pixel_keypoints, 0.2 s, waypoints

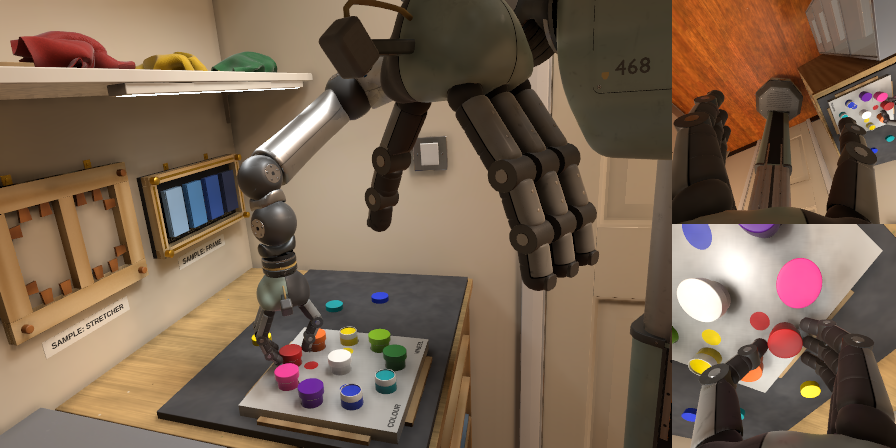R -82 222 837, 9 96 26, -96 16 -23, 40, tips 0 -28 145, 23 27 146, 0 30 147, -23 27 146. L 80 2 314, 10 96 27, -60 -16 79, 126, tips 0 76 145, 23 -74 147, 0 -74 147, -23 -74 147. Base. Camera 1357, -9 -96 -27

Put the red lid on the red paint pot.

R446589499472674500435687498t500494500i500506500m500505500r500505500 L610223501544481501720535501 B500500500
